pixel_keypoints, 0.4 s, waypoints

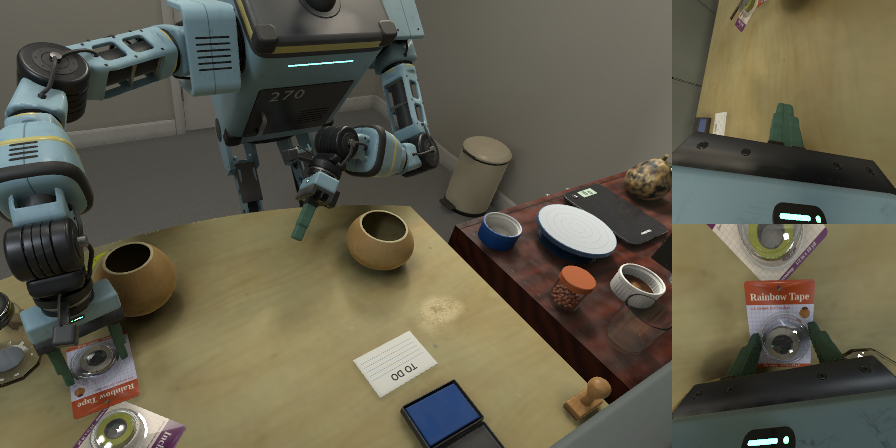R -363 208 651, 0 85 52, -76 34 -56, 65. L -75 20 863, -37 91 -19, -35 6 93, 0. Camera 642, 13 -75 -64

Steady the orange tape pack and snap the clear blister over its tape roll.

R234614498293679503224730492 L484434500
